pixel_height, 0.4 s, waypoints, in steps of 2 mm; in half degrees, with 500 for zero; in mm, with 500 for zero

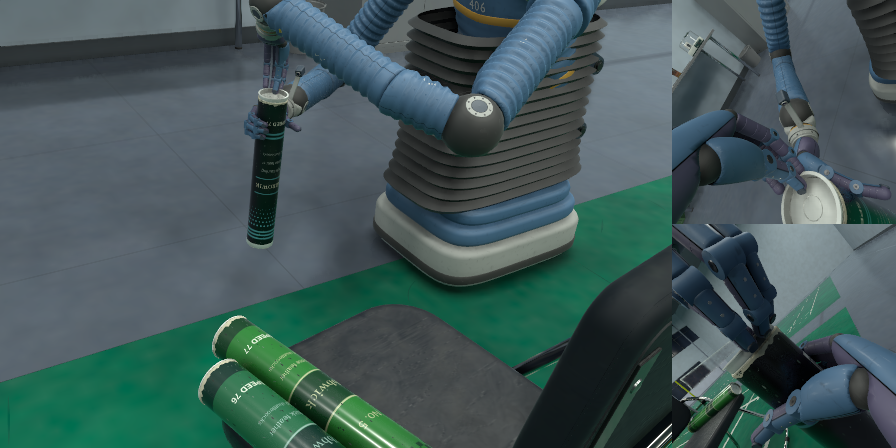R -87 582 1437, 38 -1 -92, -92 -4 -38, 61, tips 10 6 145, 21 84 141, 6 80 142, -10 86 138. L -104 506 1487, -5 100 2, -4 2 -100, 0, tips 14 -34 144, 23 -49 142, 6 -50 142, -10 -44 138. Camera 1080, 3 50 86, 100 -7 0

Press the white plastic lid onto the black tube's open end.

R280125249500500500485t502520502i499483498m500496499r501496499 L276086287505501502499t502486499i498510496m499506497r500500500
